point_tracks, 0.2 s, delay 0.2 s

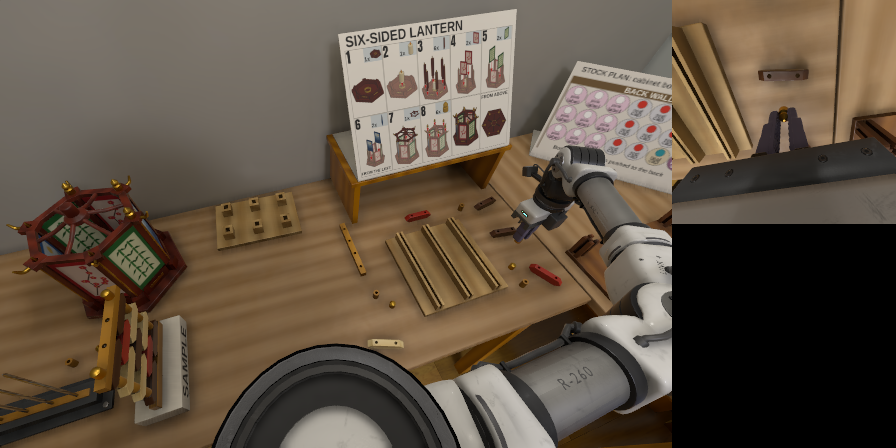R 454 26 762, 1 61 79, 92 -31 23, 12. Base. Head 0 52. Camera 680, 0 -62 -79
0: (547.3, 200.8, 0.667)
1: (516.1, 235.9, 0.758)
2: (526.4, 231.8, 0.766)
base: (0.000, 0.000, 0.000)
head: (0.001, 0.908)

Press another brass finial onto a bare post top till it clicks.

0: (509.2, 193.5, 0.623)
1: (482.5, 230.9, 0.716)
2: (489.6, 228.2, 0.720)
head: (0.000, 0.906)
